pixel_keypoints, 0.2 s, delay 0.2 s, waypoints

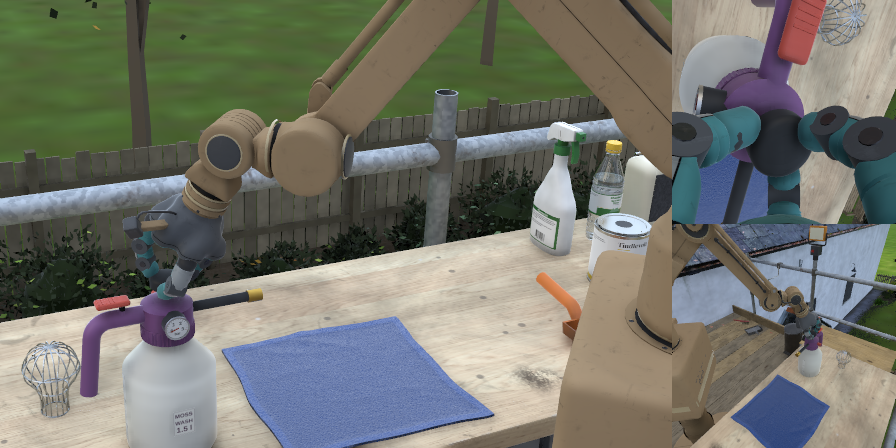R -225 66 1300, -46 76 46, -21 -60 77, 31, tips 0 -27 119, 18 10 118, -26 15 119. Camera 868, 3 -91 -41

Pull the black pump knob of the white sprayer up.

R366438490331555495329530487t500523484i477486476m529483473
